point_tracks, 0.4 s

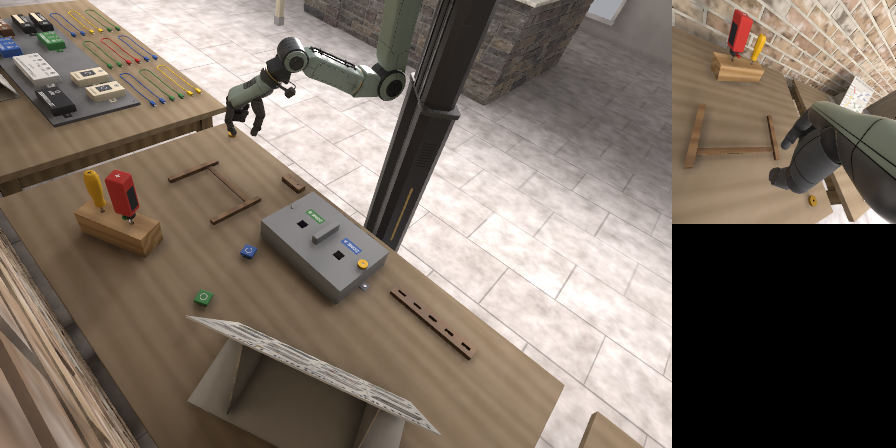R -274 -278 1149, -19 69 70, -96 1 -27, 22, tips 19 28 149, 20 85 150, 8 53 90, -13 49 79. Base. Camera 835, 17 -69 -71
0: (243.6, 92.0, 1.065)
1: (249.9, 129.7, 1.155)
2: (235.4, 128.9, 1.143)
3: (0.019, 0.028, 0.149)
4: (0.020, 0.085, 0.150)
5: (0.008, 0.053, 0.090)
6: (-0.013, 0.049, 0.079)
base: (0.000, 0.000, 0.000)

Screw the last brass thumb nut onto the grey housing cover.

0: (236.6, 77.1, 1.123)
1: (243.5, 113.8, 1.214)
2: (229.6, 113.3, 1.202)
3: (0.019, 0.027, 0.149)
4: (0.019, 0.085, 0.150)
5: (0.007, 0.053, 0.089)
6: (-0.013, 0.048, 0.079)
